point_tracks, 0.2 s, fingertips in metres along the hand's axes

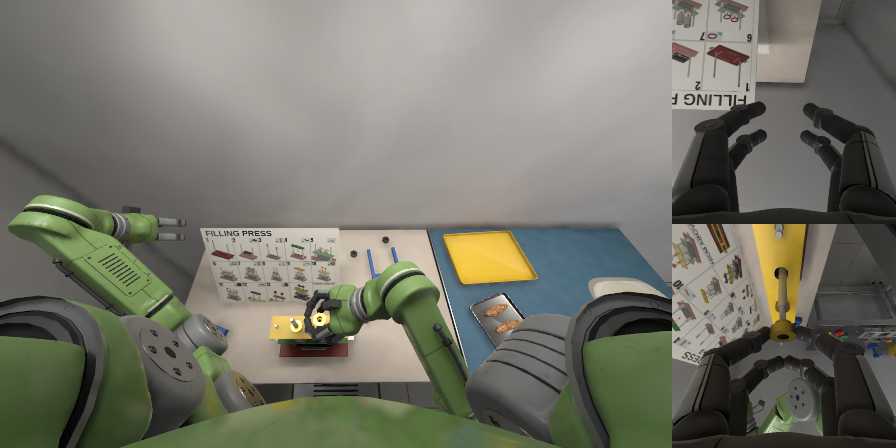R -49 215 510, -63 44 64, 1 83 -56, 23, tips 19 -20 146, 18 19 146, -18 6 142, -18 -7 142. L -462 19 621, -1 8 100, -100 0 -1, 41, tips 18 29 147, 18 -29 147, -18 -29 146, -18 29 146. Base. Camera 1679, 0 -56 -83
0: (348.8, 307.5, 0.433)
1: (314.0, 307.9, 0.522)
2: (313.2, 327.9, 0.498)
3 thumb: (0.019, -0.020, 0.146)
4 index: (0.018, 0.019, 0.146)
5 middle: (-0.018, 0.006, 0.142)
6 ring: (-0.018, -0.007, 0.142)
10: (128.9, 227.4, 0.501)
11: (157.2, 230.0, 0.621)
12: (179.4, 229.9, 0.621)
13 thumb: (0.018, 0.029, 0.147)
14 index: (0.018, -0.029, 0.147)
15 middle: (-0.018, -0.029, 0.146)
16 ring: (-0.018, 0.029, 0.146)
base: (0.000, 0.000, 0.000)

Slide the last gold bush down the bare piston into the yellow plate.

0: (348.8, 307.9, 0.438)
1: (314.3, 311.4, 0.524)
2: (313.7, 324.5, 0.508)
3 thumb: (0.019, -0.009, 0.142)
4 index: (0.018, 0.003, 0.140)
5 middle: (-0.018, 0.004, 0.141)
6 ring: (-0.018, -0.004, 0.141)
10: (129.0, 227.5, 0.502)
11: (157.3, 230.1, 0.621)
12: (179.5, 230.0, 0.622)
13 thumb: (0.018, 0.028, 0.147)
14 index: (0.018, -0.028, 0.147)
15 middle: (-0.018, -0.028, 0.146)
16 ring: (-0.018, 0.028, 0.146)
